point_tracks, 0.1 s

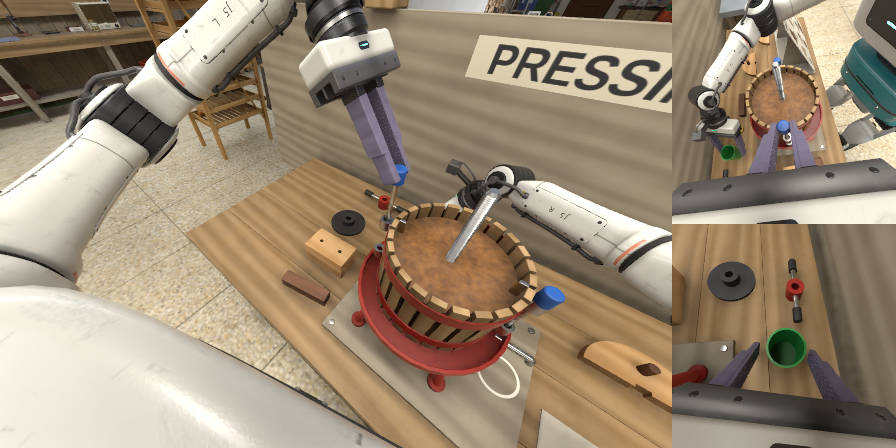R 253 -3 663, -30 30 90, 80 -44 41, 86. L 85 -77 324, 45 83 34, -64 56 -52, 21. Base. Camera 530, 0 -68 -73
0: (451.9, 207.3, 0.555)
1: (408.7, 230.2, 0.641)
2: (431.6, 214.5, 0.685)
10: (359.5, 83.7, 0.283)
11: (386.5, 176.1, 0.313)
12: (400.8, 163.8, 0.334)
base: (0.000, 0.000, 0.000)

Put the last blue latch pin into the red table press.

0: (451.1, 207.8, 0.557)
1: (408.2, 230.4, 0.644)
2: (431.1, 214.7, 0.687)
10: (357.9, 107.2, 0.304)
11: (387.0, 188.5, 0.339)
12: (393.7, 182.3, 0.349)
